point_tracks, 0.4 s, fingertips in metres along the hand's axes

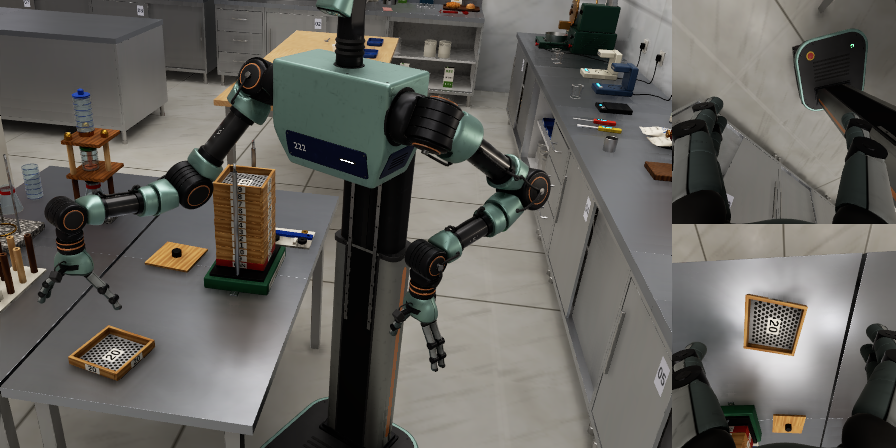R -606 188 1527, -4 89 45, -99 -11 11, 126, tips 0 -92 134, 12 90 136, -12 90 136. L 185 284 1496, -4 89 45, -61 -38 70, 126, tips 0 75 145, 12 -74 147, -12 -74 147. Base. Camera 1085, 4 -89 -45
0: (72.3, 258.6, 1.473)
1: (108.7, 306.1, 1.519)
2: (50.6, 298.7, 1.535)
3 thumb: (0.000, -0.092, 0.134)
4 index: (0.012, 0.090, 0.136)
5 middle: (-0.012, 0.090, 0.136)
10: (419.7, 302.2, 1.442)
11: (393.3, 329.7, 1.547)
12: (437.0, 362.1, 1.446)
13 thumb: (0.000, 0.075, 0.145)
14 index: (0.012, -0.074, 0.147)
15 middle: (-0.012, -0.074, 0.147)
base: (0.000, 0.000, 0.000)

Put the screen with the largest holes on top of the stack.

0: (92.8, 283.8, 1.539)
1: (124.5, 331.3, 1.576)
2: (73.5, 318.5, 1.612)
4 index: (0.012, 0.090, 0.135)
5 middle: (-0.012, 0.090, 0.135)
10: (419.6, 302.3, 1.442)
11: (393.2, 329.7, 1.547)
12: (436.8, 362.2, 1.445)
